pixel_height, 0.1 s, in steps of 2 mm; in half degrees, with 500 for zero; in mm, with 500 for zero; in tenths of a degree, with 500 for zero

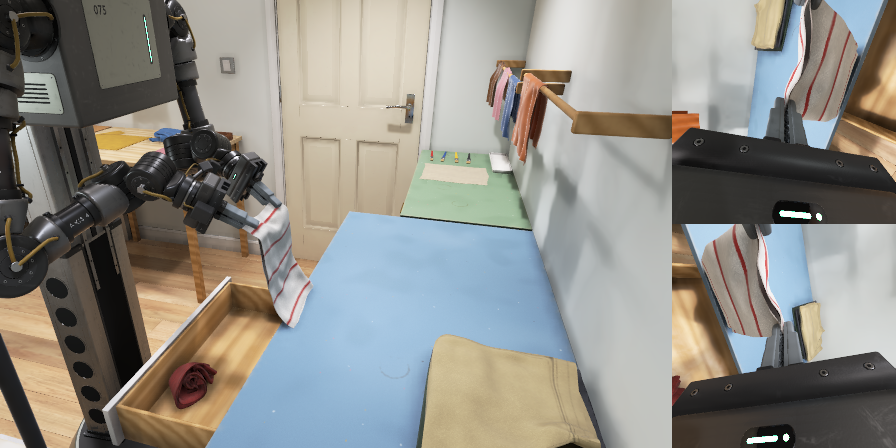R -170 371 788, 86 51 5, 51 -84 -15, 3. L -138 373 901, 73 53 -43, -51 84 15, 3. Base. Camera 1410, 0 42 91, 100 0 0

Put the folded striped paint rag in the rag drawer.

R240229512501500504497 L264208512501499504498 B500500500
